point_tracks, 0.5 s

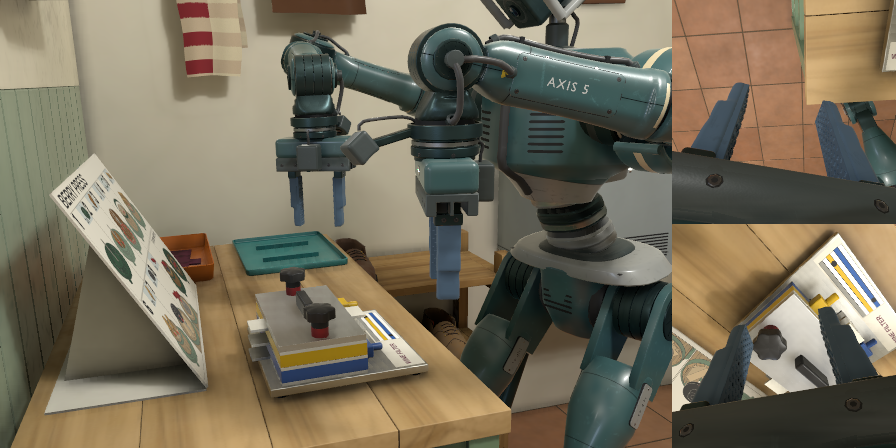R -26 -10 963, 4 98 21, 97 1 -26, 52. L 107 52 633, 3 97 23, 4 -23 97, 52. Base. Camera 381, -4 -97 -23
0: (314.1, 136.9, 0.938)
1: (295.6, 216.2, 0.972)
2: (340.9, 216.7, 0.954)
10: (443.5, 154.7, 0.605)
11: (438.4, 264.3, 0.668)
12: (447.6, 287.0, 0.597)
base: (0.000, 0.000, 0.000)

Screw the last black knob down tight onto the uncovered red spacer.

0: (343.5, 121.1, 0.981)
1: (325.1, 197.4, 1.017)
2: (368.9, 197.5, 0.999)
